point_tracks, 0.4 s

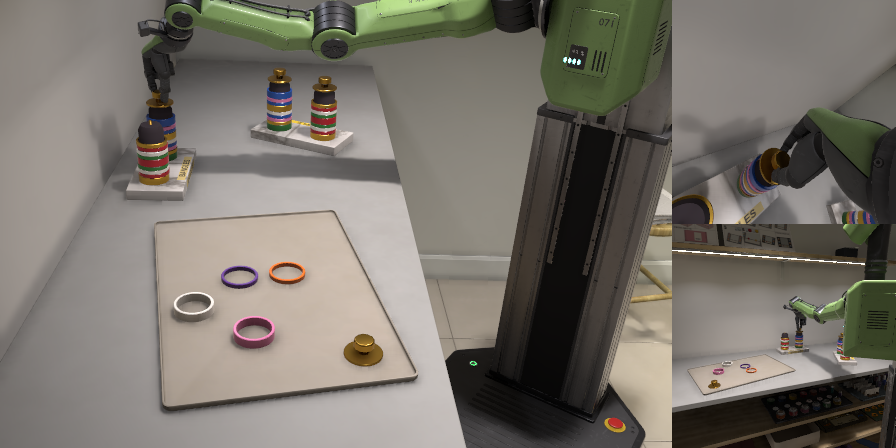R -362 -269 1508, -5 88 47, -59 -40 70, 14, tips 14 26 125, 17 65 125, 7 45 69, -10 41 62. Base. Camera 1450, 5 -88 -47
0: (154.3, 32.9, 1.452)
1: (161.8, 93.9, 1.496)
2: (154.8, 89.3, 1.519)
3: (0.014, 0.026, 0.125)
4: (0.017, 0.065, 0.125)
5: (0.007, 0.045, 0.069)
6: (-0.010, 0.041, 0.062)
base: (0.000, 0.000, 0.000)

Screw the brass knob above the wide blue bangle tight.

0: (154.0, 33.0, 1.451)
1: (162.2, 94.5, 1.493)
2: (154.0, 89.1, 1.521)
3: (0.014, 0.023, 0.125)
4: (0.017, 0.070, 0.126)
